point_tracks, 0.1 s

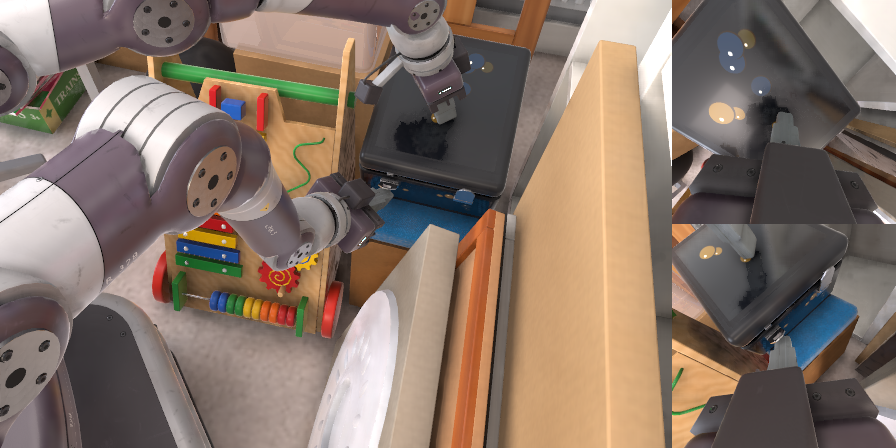R 64 -36 835, 58 -22 79, 64 72 -27, 0. L 154 -160 826, 33 40 86, 30 82 -49, 0. Camera 1011, 1 -56 -83
0: (331.1, 215.2, 0.741)
1: (375.1, 192.8, 0.838)
2: (384.3, 202.6, 0.833)
10: (427.2, 56.3, 0.723)
11: (446.3, 115.6, 0.821)
12: (440.7, 105.5, 0.831)

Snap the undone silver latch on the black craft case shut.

0: (332.9, 207.0, 0.739)
1: (376.9, 185.4, 0.836)
2: (386.1, 195.3, 0.830)
10: (426.8, 57.5, 0.725)
11: (445.9, 116.7, 0.823)
12: (440.3, 106.3, 0.833)
